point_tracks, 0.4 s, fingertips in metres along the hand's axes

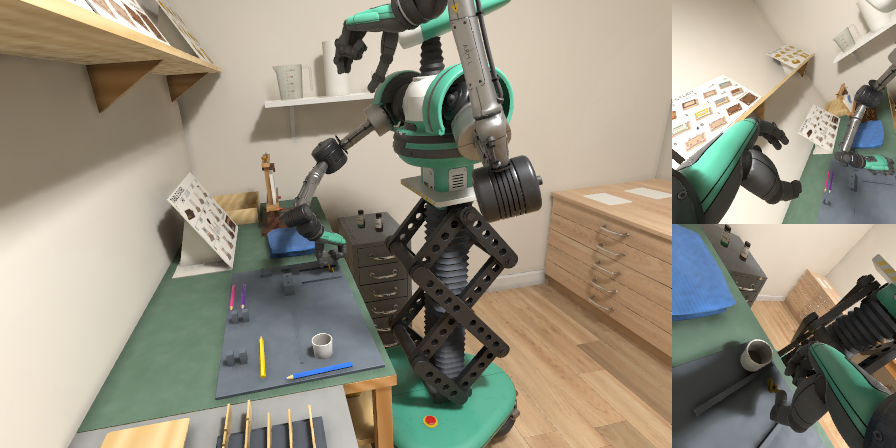R -12 124 1190, 11 93 35, 77 -30 57, 13, tips 17 27 106, 17 67 107, 7 44 74, -10 40 66, -21 39 60. L 41 -272 707, -30 73 62, 67 62 -41, 57, tips 15 -11 124, 23 -83 126, 6 -82 126, -10 -40 66, -21 -39 59. Base. Camera 1315, -8 -94 -34
0: (326.5, 227.2, 1.148)
1: (326.8, 265.3, 1.181)
2: (335.1, 261.4, 1.200)
3 thumb: (0.017, 0.027, 0.106)
4 index: (0.017, 0.067, 0.107)
5 middle: (0.007, 0.044, 0.074)
6 ring: (-0.010, 0.040, 0.066)
7 little: (-0.021, 0.039, 0.060)
10: (382.3, 3.2, 0.633)
11: (372.5, 83.9, 0.692)
12: (343.4, 64.4, 0.723)
13 thumb: (0.015, -0.011, 0.124)
14 index: (0.023, -0.083, 0.126)
15 middle: (0.006, -0.082, 0.126)
16 ring: (-0.010, -0.040, 0.066)
17 little: (-0.021, -0.039, 0.059)
base: (0.000, 0.000, 0.000)

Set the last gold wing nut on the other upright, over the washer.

0: (326.5, 230.0, 1.151)
1: (326.4, 267.8, 1.184)
2: (334.8, 263.9, 1.203)
3 thumb: (0.017, 0.027, 0.107)
6 ring: (-0.010, 0.041, 0.066)
7 little: (-0.021, 0.039, 0.059)
10: (382.3, 3.2, 0.634)
11: (372.5, 83.9, 0.692)
12: (343.4, 64.4, 0.723)
17 little: (-0.021, -0.040, 0.059)
